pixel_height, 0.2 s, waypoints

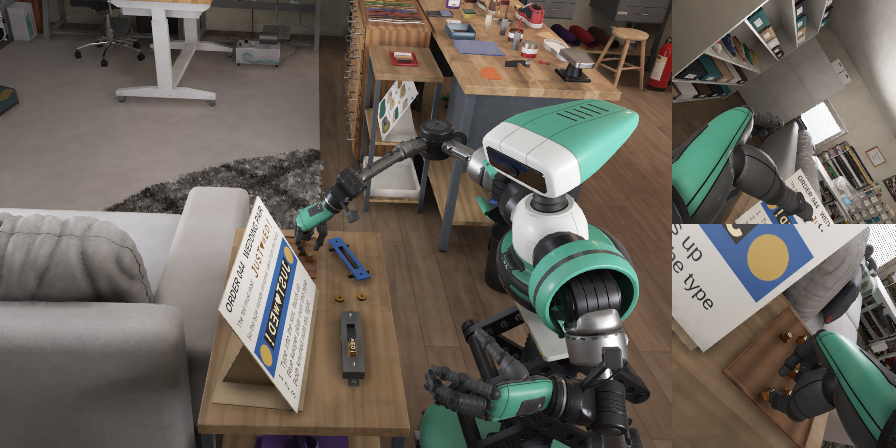R -16 967 1382, -1 99 13, -98 2 -22, 10, tips 15 29 124, 15 65 126, 6 43 74, -9 40 66, -21 39 60. L 220 652 676, -71 -11 69, 70 -1 72, 96, tips 15 12 123, 21 -106 124, 4 -106 125, -13 -107 122, -28 -104 102. Base. Camera 1029, 3 54 84, 100 -6 0

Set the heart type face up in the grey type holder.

R291241063503496502500t500500500i500500500m500500500r500500500l500500500 L458353377
